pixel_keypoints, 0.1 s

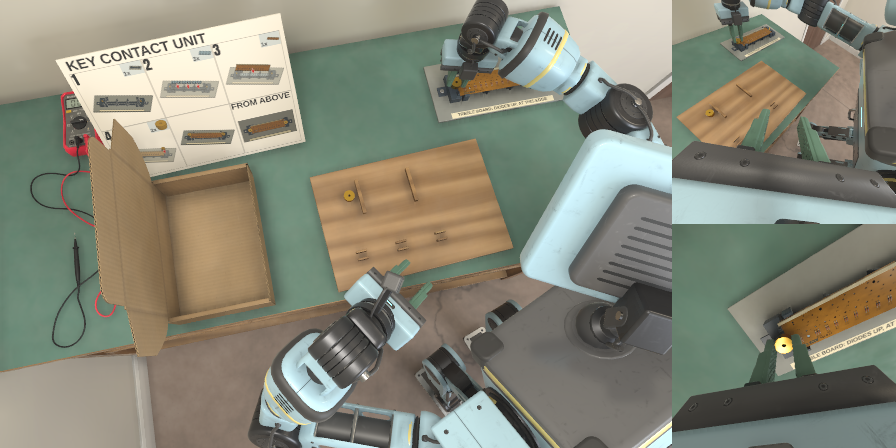R 281 -332 1116, -1 24 97, 100 7 -1, 22. L 126 89 785, 56 -38 73, 69 70 -17, 40. Base. Camera 1049, 1 -24 -97

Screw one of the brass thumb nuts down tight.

R634239500615282501623288499 L539636500 B500500500
